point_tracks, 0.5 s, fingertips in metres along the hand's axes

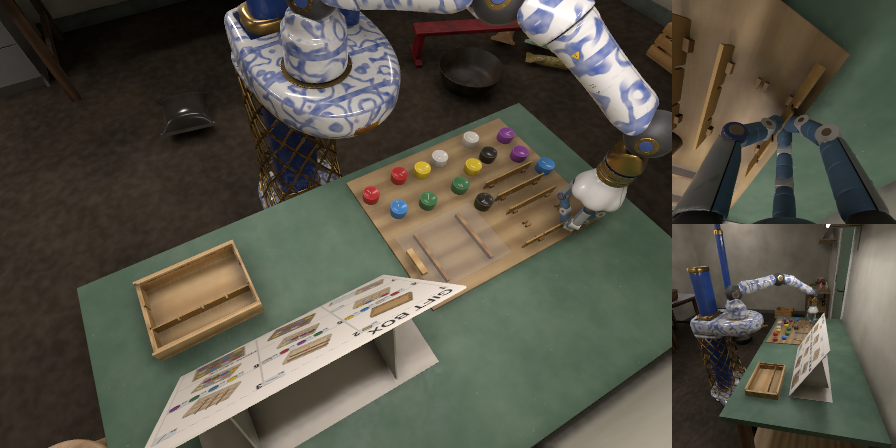R 497 -7 824, -1 54 84, 47 75 -47, 0, tips 0 -9 146, 6 4 146, -5 4 146. Base. Camera 1511, 0 -52 -85
0: (602.1, 184.7, 0.723)
1: (565.2, 216.3, 0.829)
2: (572.3, 223.3, 0.820)
3 thumb: (0.000, -0.009, 0.146)
4 index: (0.006, 0.004, 0.146)
5 middle: (-0.005, 0.004, 0.146)
base: (0.000, 0.000, 0.000)

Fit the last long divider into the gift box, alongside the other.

0: (597.5, 173.7, 0.685)
1: (554.1, 202.9, 0.798)
2: (572.6, 221.0, 0.775)
3 thumb: (0.000, 0.016, 0.129)
4 index: (-0.023, -0.013, 0.119)
5 middle: (0.024, -0.014, 0.119)
